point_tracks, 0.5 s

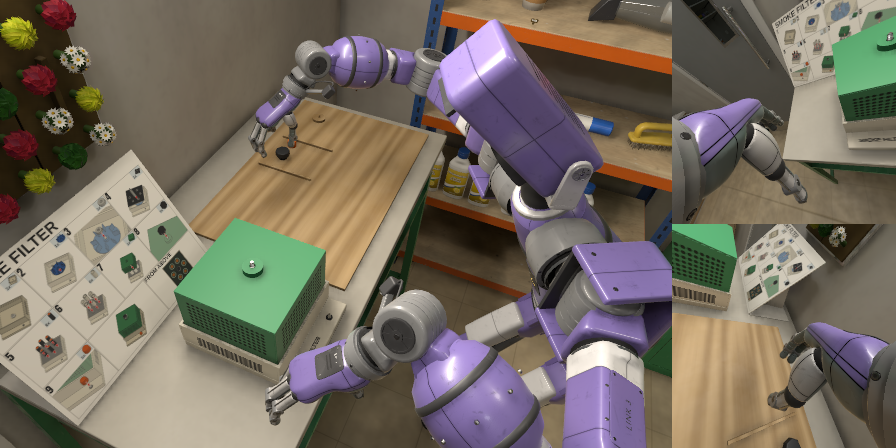R -143 -187 1193, -4 70 71, -88 32 -36, 59, tips 15 10 124, 24 84 125, 6 84 125, -10 40 66. L -27 246 707, -4 69 72, 99 -6 11, 96, tips 15 12 123, 21 -106 124, 4 -106 125, -13 -107 122. Base. Camera 882, 4 -70 -72
0: (273.3, 102.3, 1.108)
1: (290.6, 141.5, 1.208)
2: (260.6, 150.0, 1.179)
3: (0.015, 0.010, 0.124)
4: (0.024, 0.084, 0.125)
5: (0.006, 0.084, 0.125)
6: (-0.010, 0.040, 0.066)
10: (316.9, 352.8, 0.620)
11: (356.1, 391.4, 0.713)
12: (275.3, 399.1, 0.700)
13: (0.015, 0.012, 0.123)
14: (0.021, -0.106, 0.124)
15: (0.004, -0.106, 0.125)
16: (-0.013, -0.107, 0.122)
base: (0.000, 0.000, 0.000)

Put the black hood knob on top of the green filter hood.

0: (279.3, 93.3, 1.228)
1: (294.0, 128.9, 1.330)
2: (267.8, 137.5, 1.298)
4: (0.023, 0.084, 0.125)
6: (-0.010, 0.040, 0.065)
10: (316.8, 352.9, 0.620)
11: (356.1, 391.4, 0.713)
12: (275.2, 399.1, 0.700)
